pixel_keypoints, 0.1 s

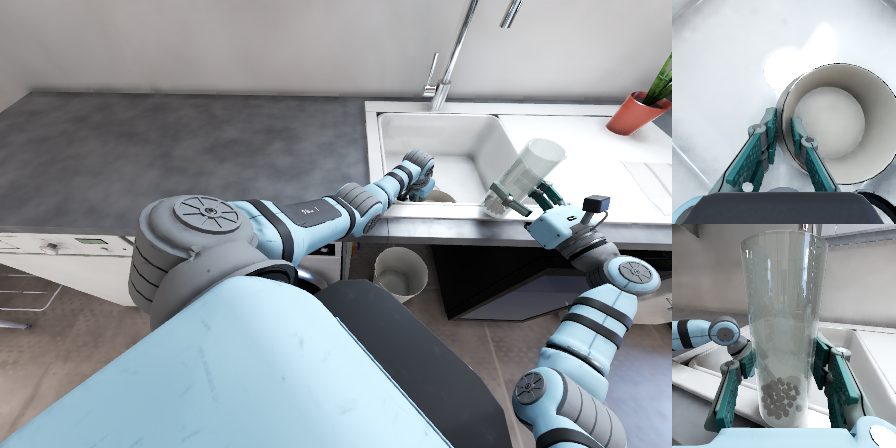R 385 -85 510, -33 -76 57, 95 -27 18, 63. L 278 -93 791, 33 24 91, 68 61 -40, 17. Camera 1375, 0 -55 -83

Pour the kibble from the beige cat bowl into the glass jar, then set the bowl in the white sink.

R722503500661446501687435498 L580436499583460503578455494
